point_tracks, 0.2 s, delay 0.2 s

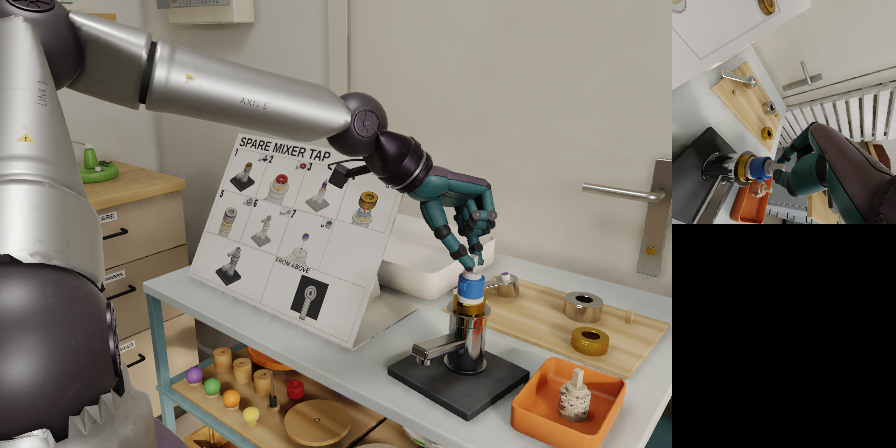R 180 44 751, 38 92 -3, 75 -29 60, 0, tips 15 36 124, 16 55 126, 6 45 64, -10 42 57, -22 41 52. Base. Camera 462, -1 -95 -32
0: (435.9, 172.5, 0.755)
1: (466.9, 258.8, 0.745)
2: (476.1, 253.9, 0.757)
3: (0.015, 0.036, 0.124)
4: (0.016, 0.055, 0.126)
5: (0.006, 0.045, 0.064)
6: (-0.010, 0.042, 0.057)
7: (-0.022, 0.041, 0.052)
base: (0.000, 0.000, 0.000)

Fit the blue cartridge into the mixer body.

0: (435.8, 175.2, 0.756)
1: (466.6, 261.6, 0.745)
2: (476.0, 256.5, 0.758)
3: (0.015, 0.043, 0.122)
4: (0.017, 0.048, 0.123)
7: (-0.022, 0.042, 0.052)
